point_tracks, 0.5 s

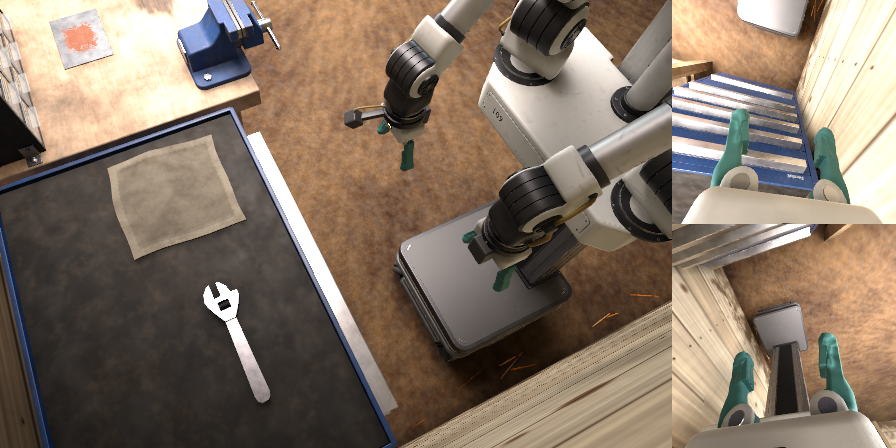R 108 -141 918, -3 44 90, -44 -82 38, 72. L 232 55 786, -3 44 90, 43 82 -38, 72. Camera 813, 3 -44 -90
0: (404.8, 101.5, 0.810)
1: (407.1, 164.5, 0.901)
2: (382.6, 125.9, 0.936)
10: (511.6, 225.2, 0.678)
11: (501.8, 284.4, 0.768)
12: (469.2, 234.2, 0.803)

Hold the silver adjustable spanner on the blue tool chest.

0: (382.1, 118.8, 0.779)
1: (375.2, 175.2, 0.874)
2: (355.9, 155.2, 0.889)
10: (473.3, 240.6, 0.663)
11: (446.3, 292.9, 0.755)
12: (442.1, 261.0, 0.780)
